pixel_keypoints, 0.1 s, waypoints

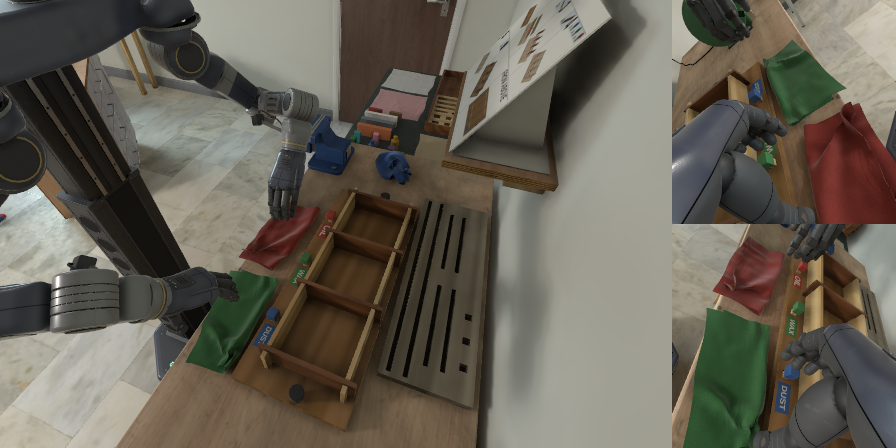R -250 158 617, -1 68 73, 57 -60 56, 76, tips 15 2 124, 21 95 126, 4 93 125, -12 93 121, -28 94 107. L -132 -55 837, -1 68 74, 29 -70 65, 77, tips 15 -2 125, 21 -96 127, 4 -93 125, -12 -93 122, -27 -94 107. Base. Camera 720, 1 -68 -74

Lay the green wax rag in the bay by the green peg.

R346567510347650510383595507t500499500i500499499m500500500r500500500l500501500 L438407515452448509435481519t500501500i500500499m500500500r500501500l500500500 B500500501
